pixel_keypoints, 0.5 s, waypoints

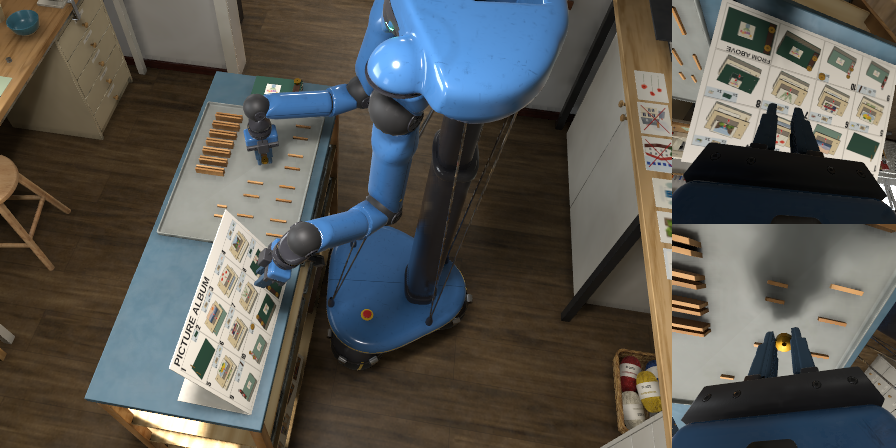R -221 -202 1842, 0 55 84, 97 -19 13, 22. L -181 131 1460, -50 44 75, -7 84 -54, 22. Base. Camera 1510, 1 -54 -84

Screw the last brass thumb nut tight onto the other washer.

R446287549446330546452326547 L447549500 B500500500
